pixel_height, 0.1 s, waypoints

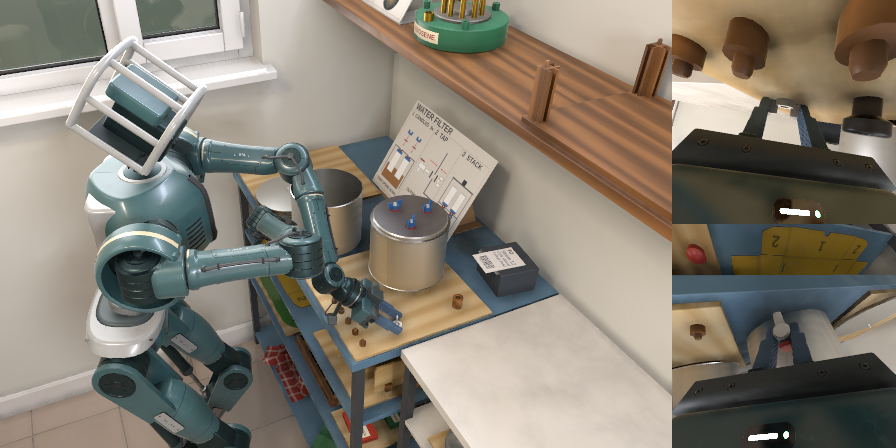R -110 1057 1362, 34 76 56, -74 -15 65, 19. L 148 1083 1084, 79 61 -6, 8 0 100, 39. Base. Camera 1108, 0 59 81, 100 0 0

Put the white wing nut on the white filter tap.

R294242051500500499481 L395315043500500500488 B499500500
